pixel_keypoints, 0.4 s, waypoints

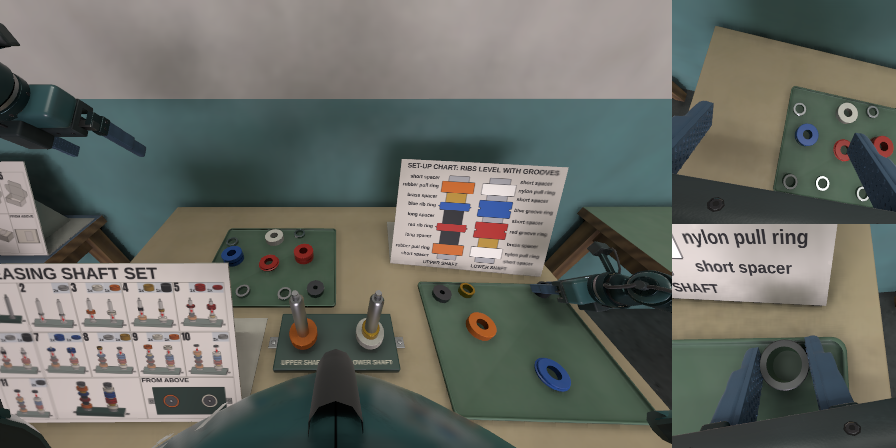R 544 165 595, -9 23 97, 99 -12 12, 35. L -409 -133 400, 0 19 98, 100 0 0, 110. Base. Head 0 41. Camera 1362, 0 -75 -66

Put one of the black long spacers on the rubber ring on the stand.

R791567394716571416732567415 B500500500
